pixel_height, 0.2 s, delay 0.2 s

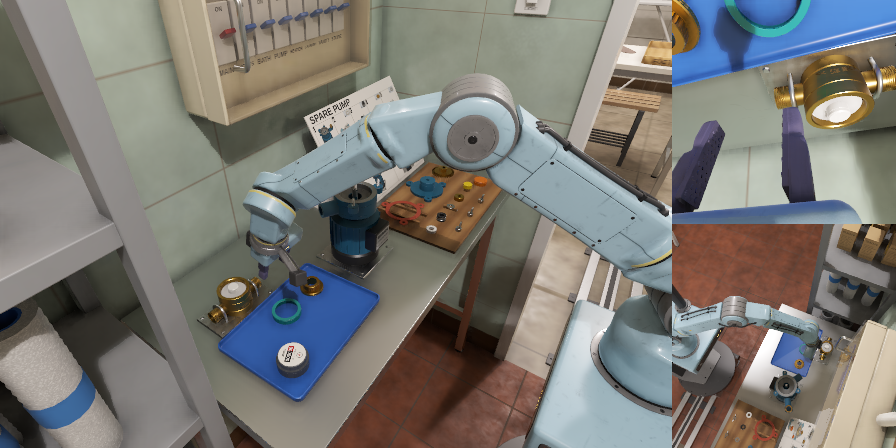R -155 534 579, -23 96 16, -59 0 -81, 48. Camera 625, -2 59 81, 100 3 0

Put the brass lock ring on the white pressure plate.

R291272073502527503500
